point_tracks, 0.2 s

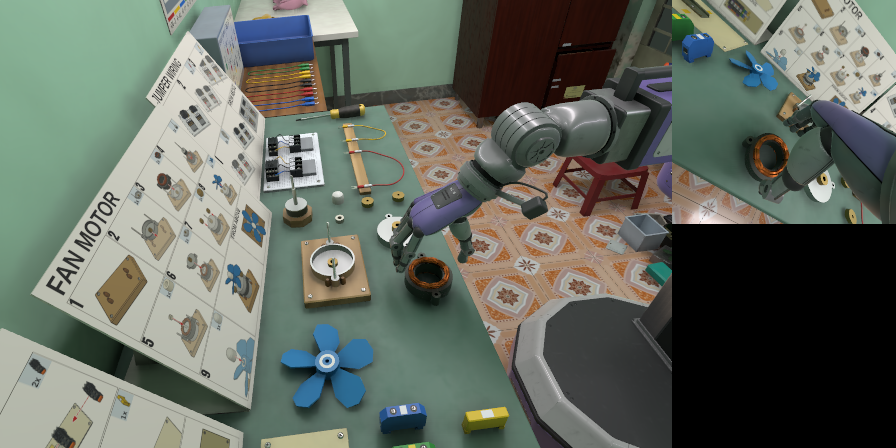R 152 58 646, 6 76 65, -99 12 -4, 88, tips 15 -4 122, 22 98 121, 4 99 123, -13 99 120, -28 97 101. Base. Camera 538, -7 -76 -65
0: (438.0, 199.6, 0.568)
1: (463.1, 255.2, 0.648)
2: (396.9, 263.4, 0.644)
3: (0.015, -0.004, 0.122)
4: (0.022, 0.098, 0.121)
5: (0.004, 0.099, 0.123)
6: (-0.013, 0.099, 0.120)
7: (-0.028, 0.097, 0.101)
base: (0.000, 0.000, 0.000)

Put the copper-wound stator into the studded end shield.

0: (437.4, 202.9, 0.572)
1: (462.9, 257.7, 0.653)
2: (396.8, 266.0, 0.648)
6: (-0.012, 0.099, 0.120)
